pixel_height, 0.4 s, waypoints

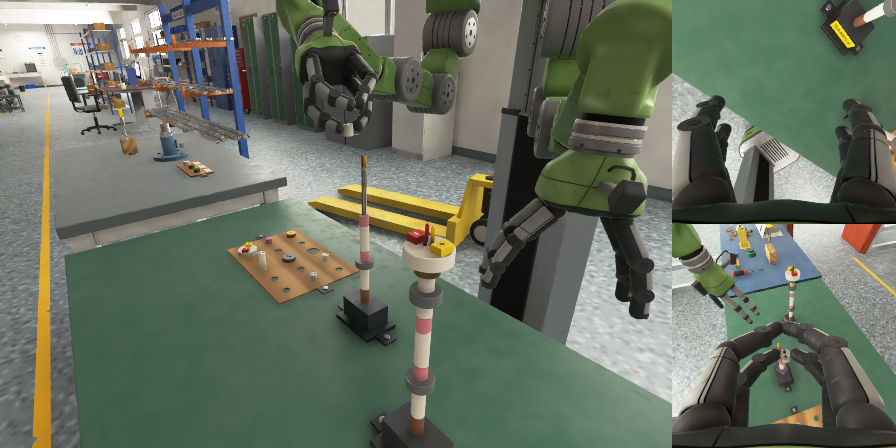R 16 74 526, 26 55 -79, -95 0 -31, 0, tips 18 -8 146, 18 5 146, -18 14 147, -18 -12 147. L 241 248 367, -13 99 -7, -96 -10 28, 126, tips 18 74 147, 18 -74 147, -18 -74 147, -18 74 147. Base. Camera 404, -2 41 91, 100 4 0

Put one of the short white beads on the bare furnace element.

R364123319500497500500t500503499i500496498m500494498r500506498 L557283156500500500500 B500499500
